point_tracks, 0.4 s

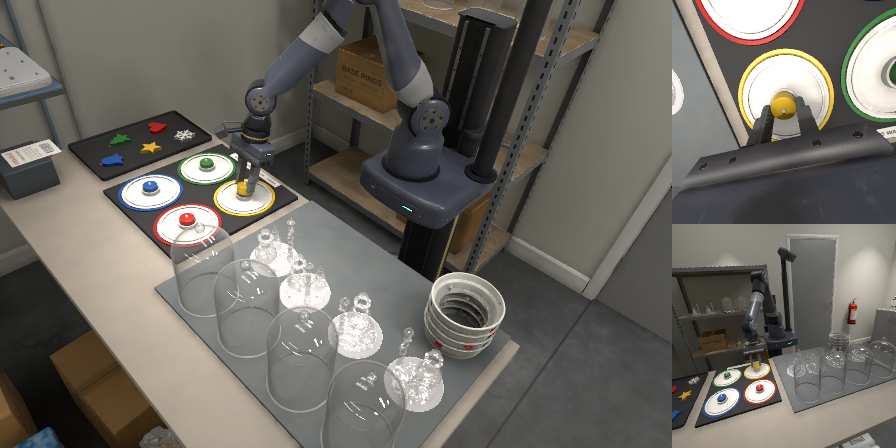R -227 -102 1175, -26 84 48, -72 -50 48, 33. Base. Camera 763, 8 -75 -65
0: (252.7, 138.4, 1.117)
1: (251.1, 187.4, 1.163)
2: (238.0, 177.7, 1.188)
base: (0.000, 0.000, 0.000)

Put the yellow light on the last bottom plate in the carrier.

0: (252.4, 139.8, 1.118)
1: (248.4, 185.2, 1.175)
2: (243.4, 181.6, 1.185)
